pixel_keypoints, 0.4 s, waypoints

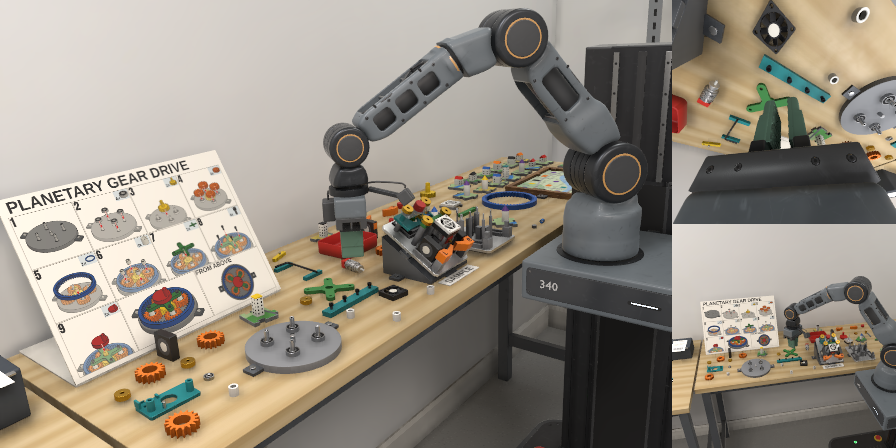R 29 44 1159, 7 95 29, 2 29 -96, 13. Base. Camera 482, -7 -95 -29

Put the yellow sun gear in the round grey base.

R511417600515501598515510596 B500500500
